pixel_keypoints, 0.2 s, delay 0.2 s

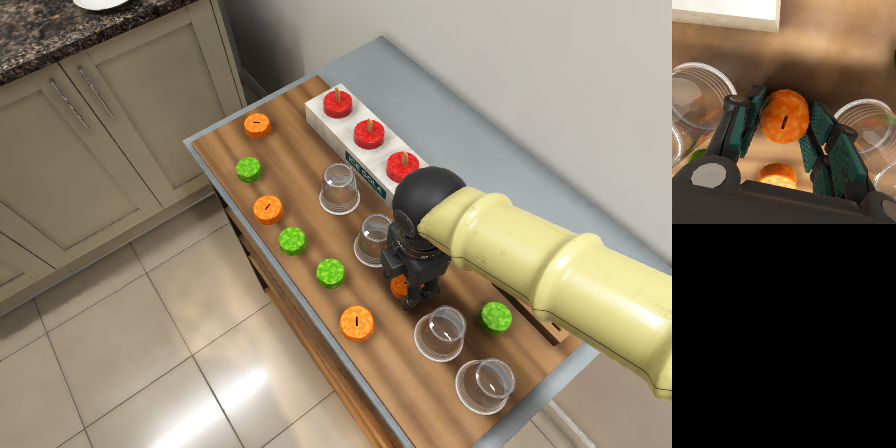R 115 92 687, 3 49 87, 42 78 -46, 49. Camera 1566, -3 -49 -87

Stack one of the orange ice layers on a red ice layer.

R593478396578514413582570411
